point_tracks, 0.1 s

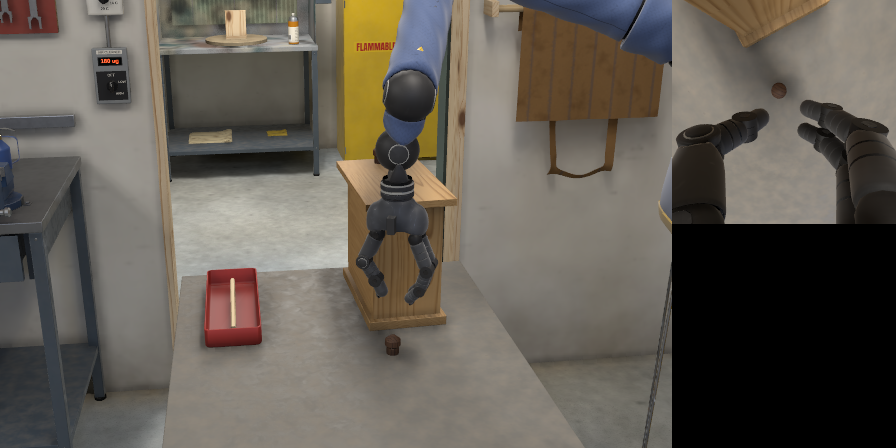R 112 118 1599, 2 94 33, 95 8 -30, 35, tips 0 -29 176, 15 28 178, -15 28 178. Base. Camera 797, -1 -94 -34
0: (396.2, 225.9, 1.559)
1: (381.6, 285.7, 1.607)
2: (410.6, 288.8, 1.591)
3: (0.000, -0.029, 0.176)
4: (0.015, 0.028, 0.178)
5: (-0.015, 0.028, 0.178)
base: (0.000, 0.000, 0.000)

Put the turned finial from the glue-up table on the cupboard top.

0: (393.4, 247.4, 1.581)
1: (378.3, 306.6, 1.625)
2: (407.6, 308.3, 1.616)
3: (0.000, -0.030, 0.176)
